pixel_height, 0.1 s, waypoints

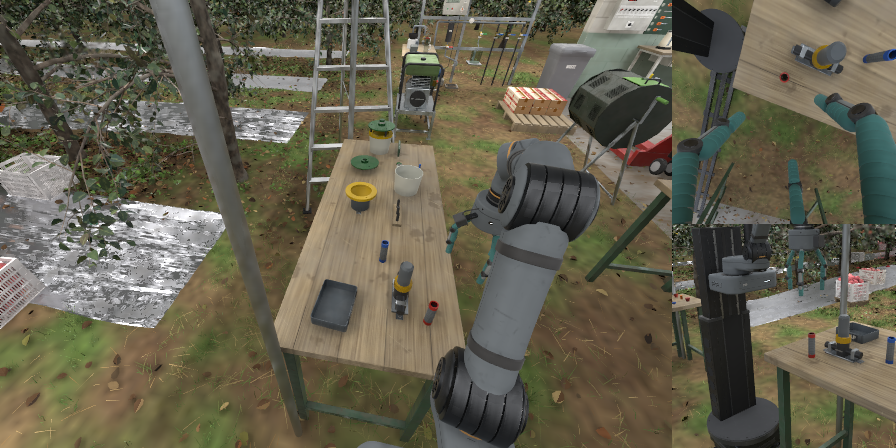R 364 570 509, 0 100 0, -81 0 59, 116. Base. Camera 848, 0 65 76, 100 0 0

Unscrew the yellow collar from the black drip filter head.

R452256268501584500464 B500501500
